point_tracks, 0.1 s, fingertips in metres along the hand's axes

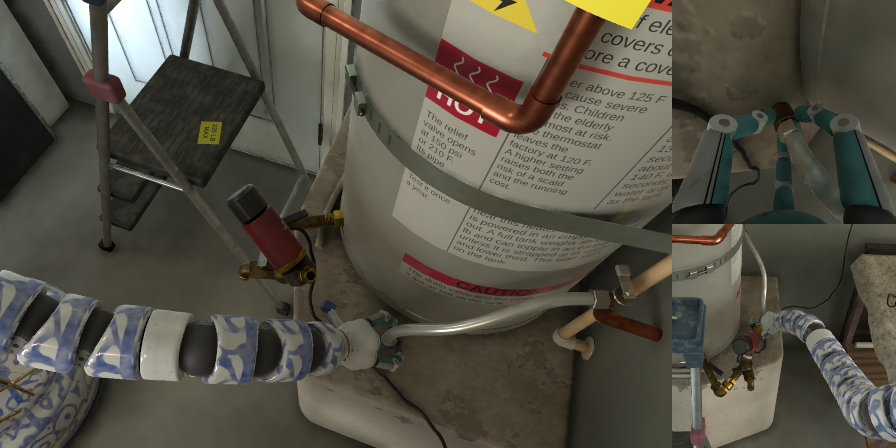R 105 228 935, 65 13 75, 74 -32 -59, 26, tips 0 -19 145, 20 10 146, -19 10 146. Camera 952, 5 -51 -86
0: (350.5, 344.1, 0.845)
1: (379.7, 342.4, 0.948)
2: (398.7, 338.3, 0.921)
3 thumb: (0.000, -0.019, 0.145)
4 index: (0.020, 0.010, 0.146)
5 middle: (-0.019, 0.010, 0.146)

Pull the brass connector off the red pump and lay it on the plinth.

0: (350.6, 354.1, 0.836)
1: (382.7, 350.0, 0.936)
2: (395.7, 347.2, 0.918)
3 thumb: (0.000, -0.006, 0.139)
4 index: (-0.001, 0.000, 0.135)
5 middle: (0.001, 0.002, 0.136)
